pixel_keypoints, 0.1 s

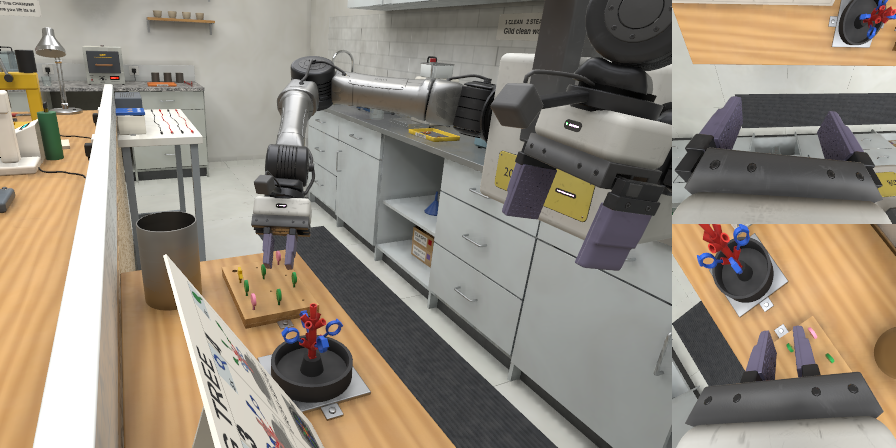R -96 60 778, -5 95 -32, -100 -5 2, 24. L 198 2 414, -21 91 36, -24 -40 88, 94. Camera 1306, 4 -93 -37

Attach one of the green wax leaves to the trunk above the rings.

R438467515455563515429564504 L777298500
